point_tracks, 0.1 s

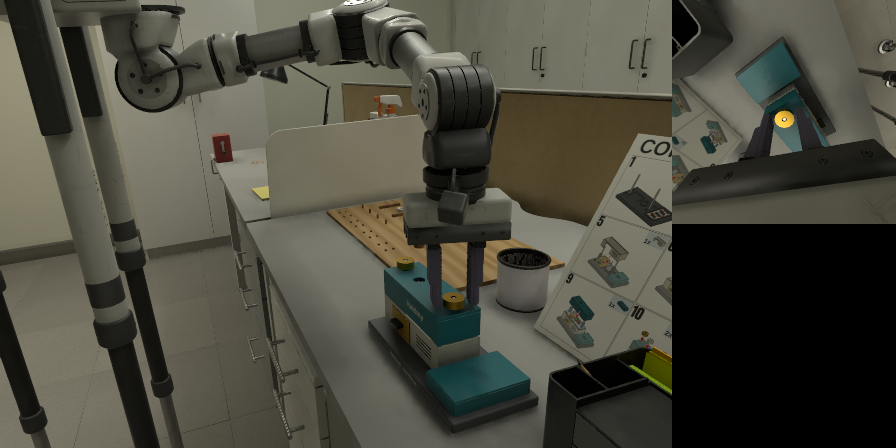R 140 82 554, 7 94 32, -100 6 5, 32. Base. Camera 382, -7 -94 -32
0: (454.2, 194.9, 0.515)
1: (475.4, 291.2, 0.553)
2: (431.2, 293.5, 0.556)
base: (0.000, 0.000, 0.000)

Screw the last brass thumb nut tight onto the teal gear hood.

0: (454.3, 194.9, 0.515)
1: (470.5, 286.8, 0.564)
2: (435.4, 298.2, 0.544)
